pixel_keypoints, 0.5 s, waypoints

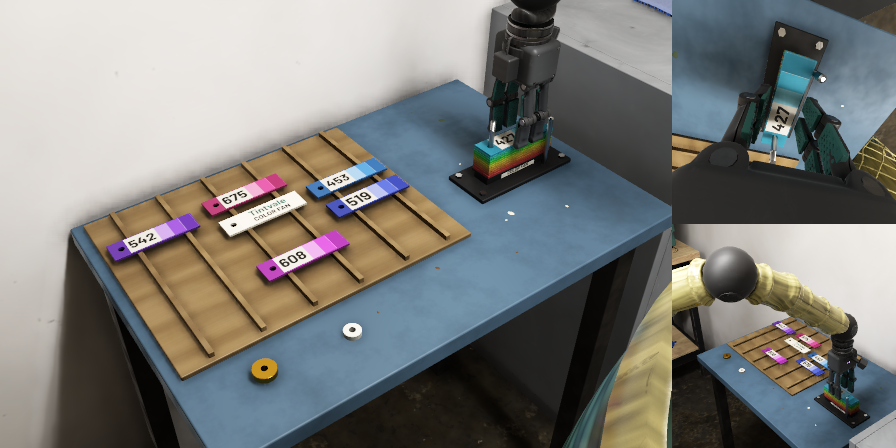R 275 -150 1161, 3 77 63, 55 52 -66, 43. Base. Camera 1500, -3 -77 -64

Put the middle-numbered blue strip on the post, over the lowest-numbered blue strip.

R669188462644290465674317464
